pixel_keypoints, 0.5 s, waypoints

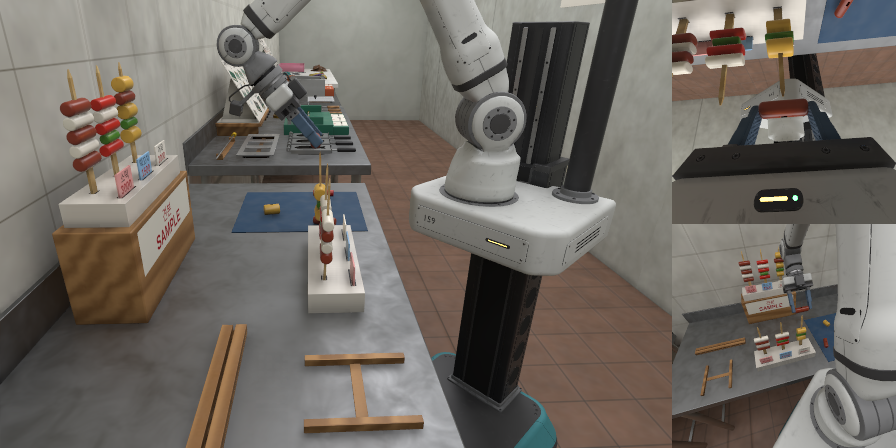R -42 -179 903, 63 70 34, -6 -40 92, 59. Base. Camera 451, 1 -92 -39

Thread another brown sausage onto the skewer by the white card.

R444316510484390513482378506 B500500500
